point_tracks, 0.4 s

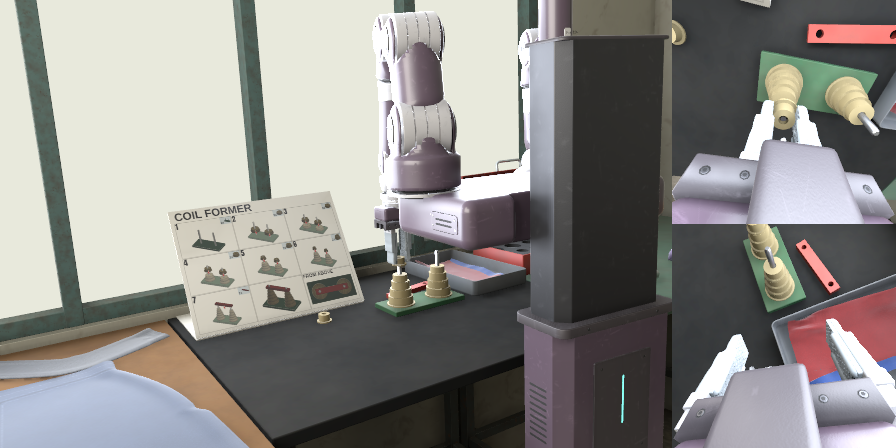R 375 21 1468, -59 80 -7, -30 -13 94, 93. L 146 77 1373, 6 98 19, 87 -14 46, 25. Base. Camera 460, -7 -98 -18
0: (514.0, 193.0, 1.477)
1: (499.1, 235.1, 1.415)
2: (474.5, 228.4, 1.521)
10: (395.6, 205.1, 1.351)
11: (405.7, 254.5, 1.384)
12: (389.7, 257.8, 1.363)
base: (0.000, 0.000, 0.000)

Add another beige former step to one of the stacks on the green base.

0: (514.0, 192.9, 1.477)
1: (499.1, 235.1, 1.415)
2: (474.5, 228.4, 1.521)
10: (395.8, 209.6, 1.352)
11: (401.6, 259.7, 1.380)
12: (394.5, 261.3, 1.371)
